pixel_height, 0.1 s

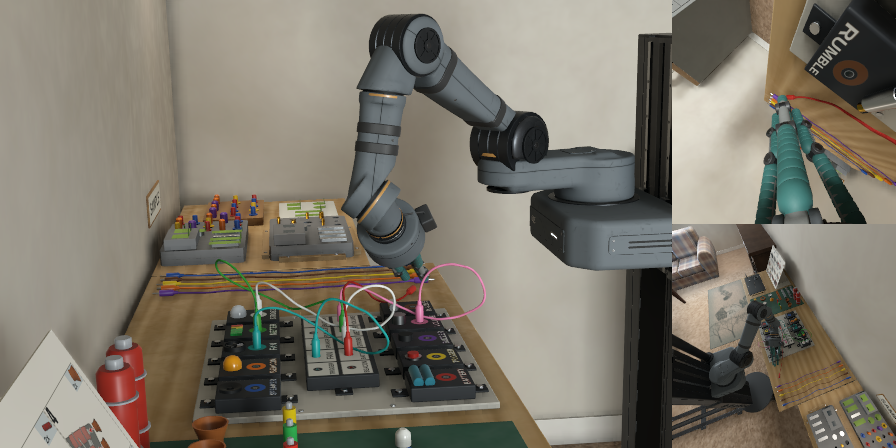R 121 449 1661, 27 58 77, -19 81 -55, 23. Camera 515, -1 21 98, 100 3 0

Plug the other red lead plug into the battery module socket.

R412270063500501500500
